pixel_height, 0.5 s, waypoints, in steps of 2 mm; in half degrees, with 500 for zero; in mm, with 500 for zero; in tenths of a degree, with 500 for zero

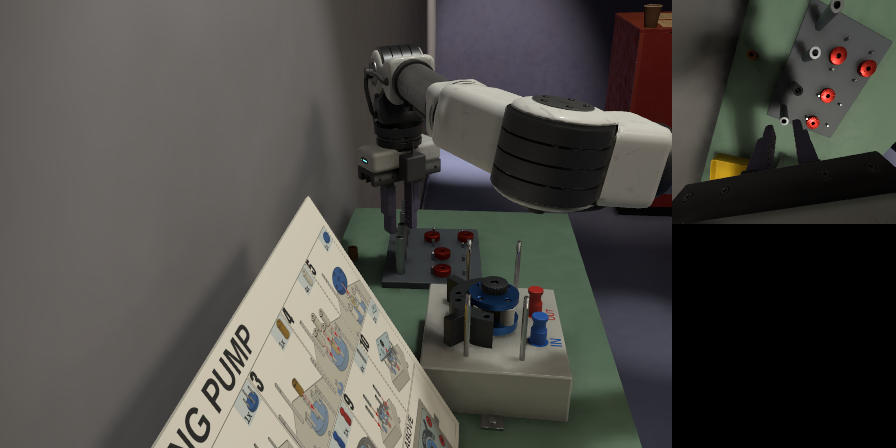R 77 398 907, 1 100 0, 89 -1 45, 25. Base. Camera 1348, -2 40 92, 100 5 0

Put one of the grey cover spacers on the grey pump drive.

R399241457500502501500 B500500500
